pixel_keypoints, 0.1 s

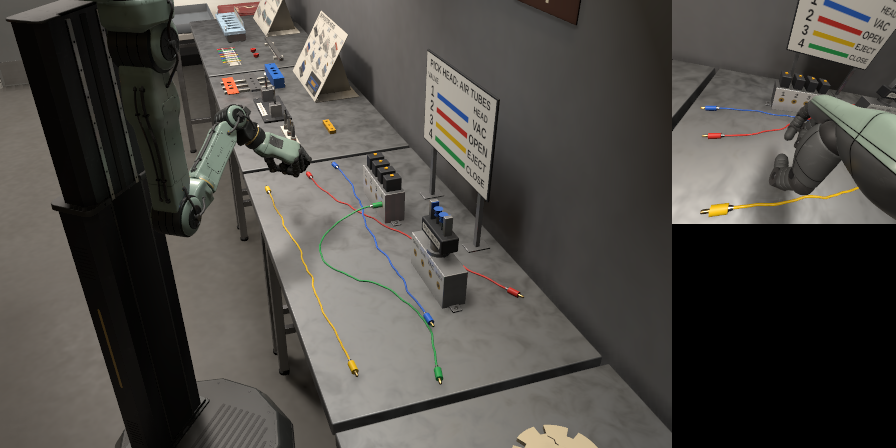R -135 -154 1902, 11 61 78, 99 0 -14, 15, tips 22 32 129, 23 80 131, 8 52 89, -13 49 79. Base. Camera 1862, -4 -85 -53

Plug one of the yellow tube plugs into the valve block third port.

R440376508438419507453418510t500500500i500501500m500500500r500500500 B500500500
